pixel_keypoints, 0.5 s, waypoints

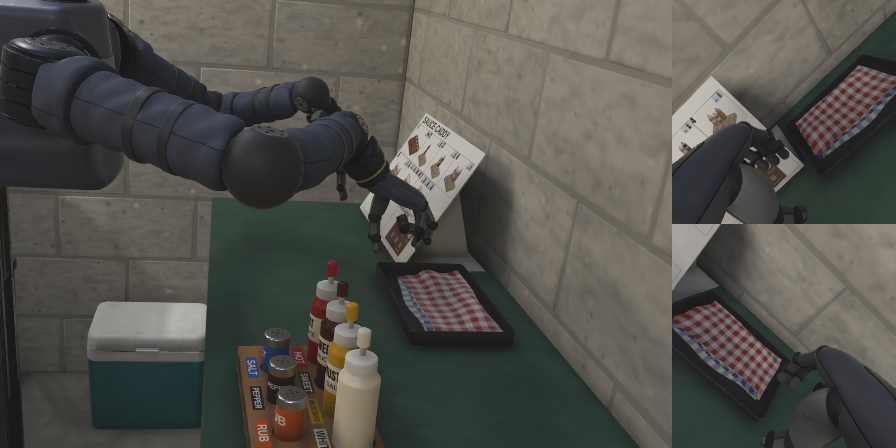R 104 33 1252, -3 94 35, 96 -8 27, 56, tips 15 11 125, 24 82 126, 6 82 126, -10 40 66, -22 39 59. L 52 -60 1504, -2 94 33, -100 -2 0, 55, tips 15 -12 125, 21 -82 125, 4 -82 125, -12 -82 121, -27 -85 109. Base. Camera 605, 9 -94 -33

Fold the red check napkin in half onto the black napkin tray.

R537407489509513487555510489t500500500i500500500m500500500l500500500 L501349503482436502516437503t500500500i500500500m500500500r500501500l500500500 B500500500
